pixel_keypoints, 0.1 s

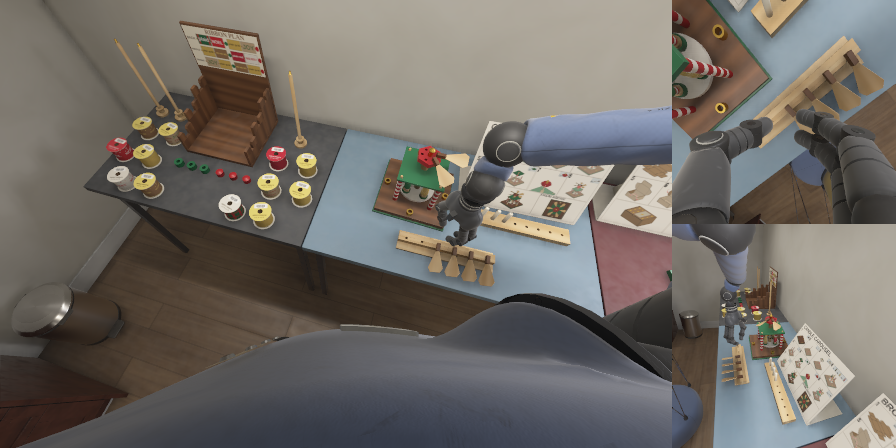R 349 15 876, 6 40 92, 47 80 -38, 29, tips 0 -26 177, 15 25 178, -15 25 178. Base. Camera 929, 0 -48 -88

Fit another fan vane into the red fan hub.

R621490520601506518617524517t500501500i500500500m500500500 B500500500
